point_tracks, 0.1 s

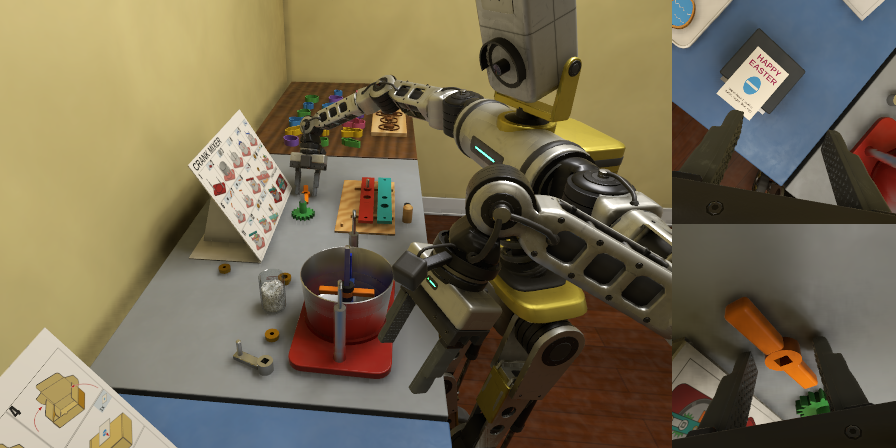R -96 -104 1512, -10 99 8, 98 11 -19, 46. L 78 151 537, -37 83 41, -39 -54 74, 64. Base. Camera 705, 0 -86 -52
0: (308.5, 153.1, 1.502)
1: (295.1, 189.6, 1.518)
2: (315.0, 191.7, 1.505)
10: (454.2, 272.6, 0.487)
11: (386.5, 329.1, 0.568)
12: (423.3, 385.2, 0.505)
base: (0.000, 0.000, 0.000)

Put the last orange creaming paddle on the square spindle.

0: (308.5, 153.1, 1.502)
1: (300.7, 190.2, 1.514)
2: (309.4, 191.1, 1.509)
10: (454.1, 272.5, 0.487)
11: (386.4, 329.0, 0.568)
12: (423.2, 385.0, 0.505)
